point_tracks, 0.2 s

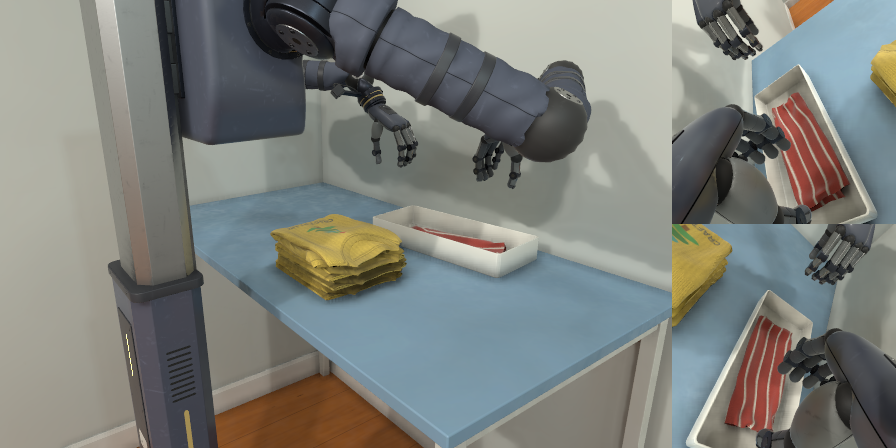R 327 -94 1060, 1 94 34, -59 -27 76, 57, tips 15 11 124, 21 83 126, 4 83 126, -13 83 122, -28 86 110. L 132 -157 1275, 5 96 28, -71 -16 68, 57, tips 14 -11 124, 21 -83 126, 4 -83 125, -13 -84 122, -28 -86 109. Base. Camera 442, -2 -95 -30
0: (501.3, 117.5, 1.020)
1: (511.6, 180.9, 1.031)
2: (480.2, 173.4, 1.089)
3: (0.015, 0.011, 0.124)
4: (0.021, 0.083, 0.126)
5: (0.004, 0.083, 0.126)
6: (-0.013, 0.083, 0.122)
7: (-0.028, 0.086, 0.110)
10: (388.0, 109.0, 1.241)
11: (376.9, 157.7, 1.301)
12: (401.5, 160.2, 1.249)
13: (0.014, -0.011, 0.124)
14: (0.021, -0.083, 0.126)
15: (0.004, -0.083, 0.125)
16: (-0.013, -0.084, 0.122)
17: (-0.028, -0.086, 0.109)
base: (0.000, 0.000, 0.000)

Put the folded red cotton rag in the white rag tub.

0: (500.4, 110.9, 0.999)
1: (511.2, 176.0, 1.008)
2: (478.5, 167.8, 1.071)
3: (0.015, 0.008, 0.124)
4: (0.021, 0.085, 0.126)
5: (0.004, 0.085, 0.126)
6: (-0.013, 0.085, 0.122)
7: (-0.028, 0.088, 0.110)
10: (380.5, 102.8, 1.237)
11: (368.8, 152.0, 1.297)
12: (395.0, 154.3, 1.244)
13: (0.015, -0.009, 0.124)
14: (0.021, -0.085, 0.126)
15: (0.004, -0.085, 0.125)
16: (-0.013, -0.086, 0.122)
17: (-0.028, -0.088, 0.109)
